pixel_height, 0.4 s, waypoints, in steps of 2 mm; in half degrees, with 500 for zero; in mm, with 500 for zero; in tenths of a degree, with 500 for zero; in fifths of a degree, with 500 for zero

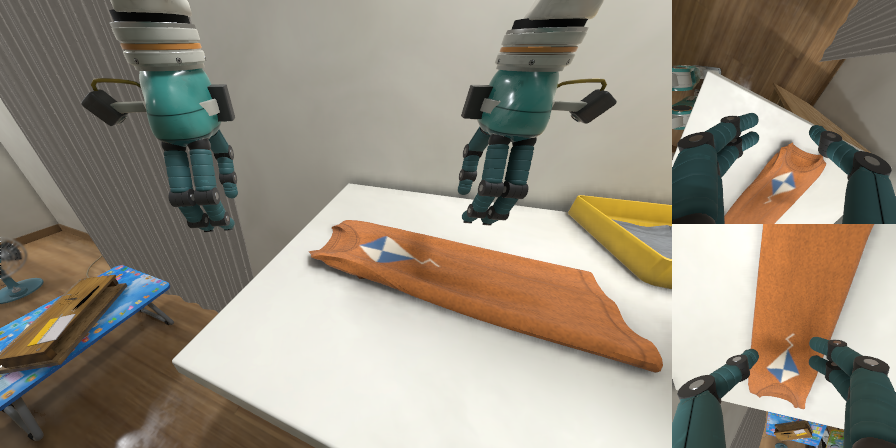R 188 123 286, 1 99 14, -19 14 -97, 56, tips 0 -37 146, 12 36 147, -12 36 147. L -148 123 269, 0 99 16, -12 -16 98, 55, tips 0 37 145, 12 -36 146, -12 -36 147. Base. Head 0 30. Camera 1060, 0 50 87, 100 0 0

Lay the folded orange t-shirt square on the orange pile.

R466195465492549503501t500500500i500500500m500500500 L279208466497470495501t500501500i500500500m500500500
